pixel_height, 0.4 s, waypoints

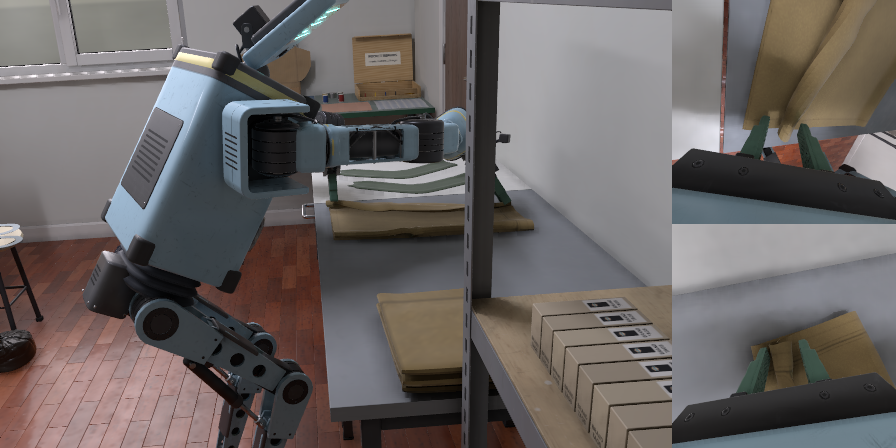R 409 533 1627, 50 82 -30, -10 -29 -95, 41. L -34 538 1720, 3 90 -44, 5 -44 -90, 40. Base. Camera 570, -2 34 94, 100 5 0

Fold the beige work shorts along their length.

R502196039508495500514 L333196034517500501515 B500500500
